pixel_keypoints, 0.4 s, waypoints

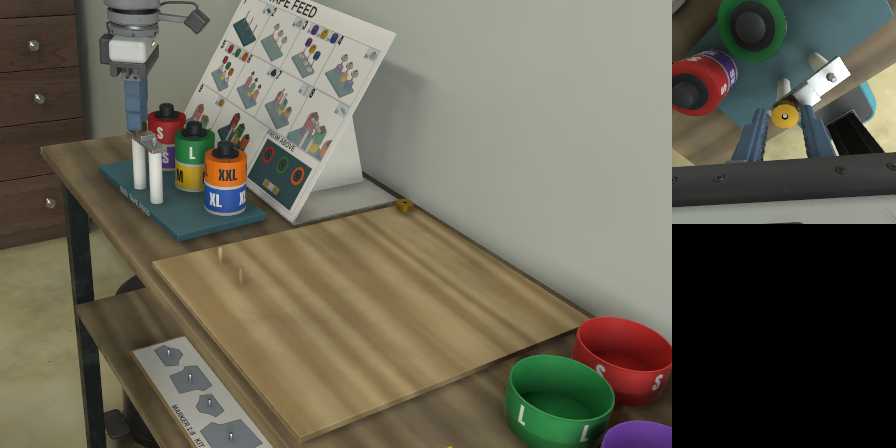R -283 -153 1091, -8 89 44, 5 45 -89, 32. Camera 1319, 7 -89 -45

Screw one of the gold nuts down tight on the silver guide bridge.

R298214500290333491314346510
